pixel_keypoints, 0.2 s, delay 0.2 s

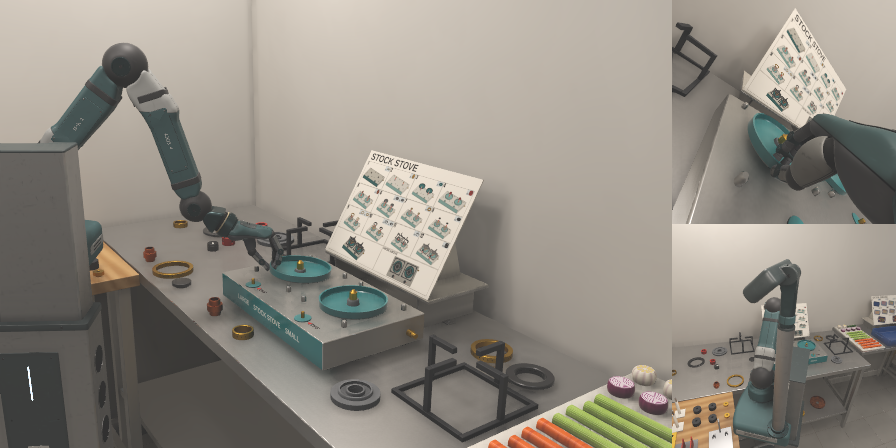R -165 102 1707, 32 90 30, 94 -33 -1, 0, tips 15 39 123, 23 53 125, 7 54 125. Base. Camera 695, 1 -96 -29

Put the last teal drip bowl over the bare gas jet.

R417501502430566502437562502t501513495i499494498m498490494 B500500500
